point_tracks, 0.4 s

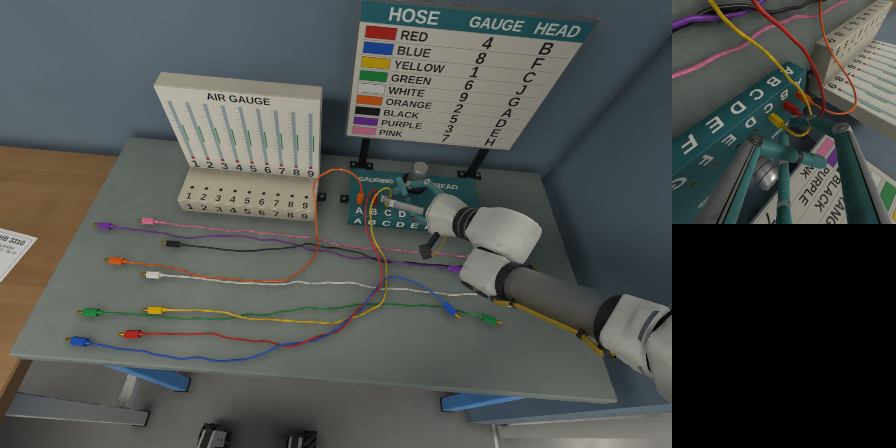R 129 -61 776, -50 -28 82, -28 -85 -45, 44, tips 0 53 154, 14 8 200, -14 8 200. Base. Camera 692, 6 -53 -84
0: (428.8, 209.5, 0.677)
1: (393.7, 208.7, 0.790)
2: (388.2, 184.3, 0.761)
3: (0.000, 0.053, 0.154)
4: (0.014, 0.008, 0.200)
5: (-0.014, 0.008, 0.200)
base: (0.000, 0.000, 0.000)

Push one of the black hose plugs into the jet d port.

0: (442.0, 202.6, 0.640)
1: (403.5, 206.1, 0.754)
2: (396.5, 180.2, 0.727)
3: (0.000, 0.054, 0.154)
